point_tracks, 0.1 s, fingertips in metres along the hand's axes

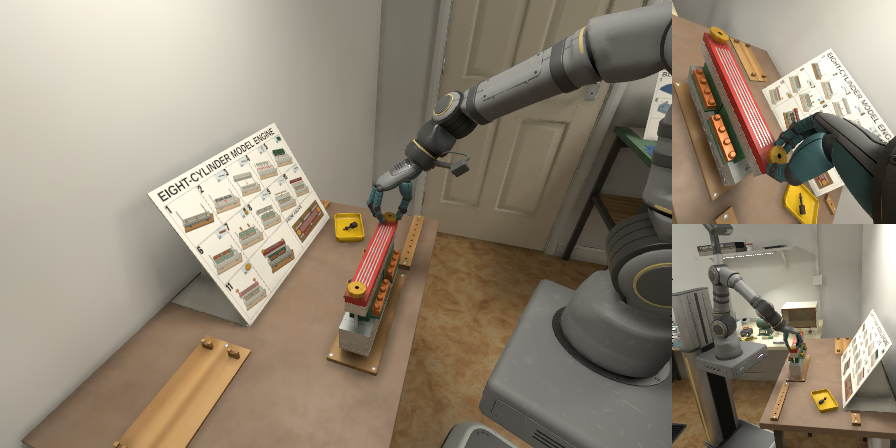R 107 -17 672, 2 84 54, -100 6 -5, 21, tips 12 23 104, 20 56 105, 6 56 105. Base. Camera 521, -1 -84 -54
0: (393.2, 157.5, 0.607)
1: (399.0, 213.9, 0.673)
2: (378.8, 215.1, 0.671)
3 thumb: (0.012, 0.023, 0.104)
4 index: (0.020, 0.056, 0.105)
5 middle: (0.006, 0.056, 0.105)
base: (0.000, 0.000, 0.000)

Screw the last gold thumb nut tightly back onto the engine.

0: (393.9, 156.9, 0.607)
1: (395.2, 215.4, 0.668)
2: (382.7, 212.8, 0.677)
3 thumb: (0.014, 0.042, 0.098)
4 index: (0.019, 0.048, 0.103)
5 middle: (0.005, 0.045, 0.101)
